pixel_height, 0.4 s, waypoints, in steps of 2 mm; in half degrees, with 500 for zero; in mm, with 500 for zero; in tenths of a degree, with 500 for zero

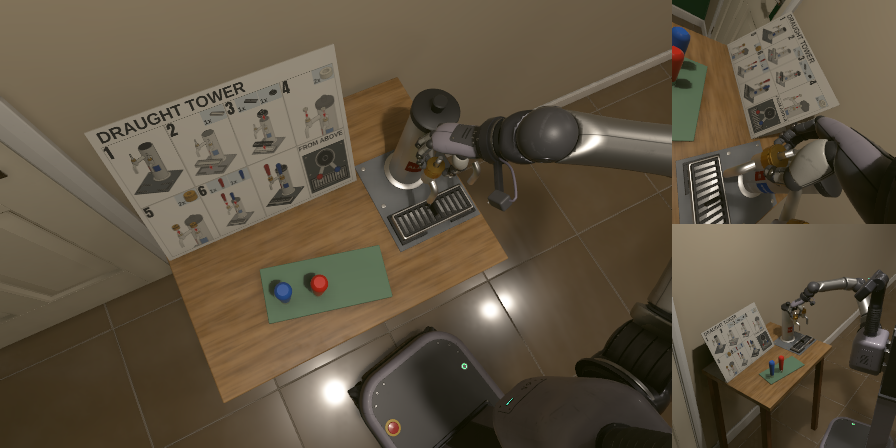R 209 642 314, 1 100 -1, -85 1 53, 25, tips 11 20 104, 20 58 105, 5 59 105, -8 34 49. Base. Camera 1668, 6 95 31, 100 -7 0

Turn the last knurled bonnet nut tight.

R435165513501621500485t503511497i499493499m500494498r500501499 B500500500
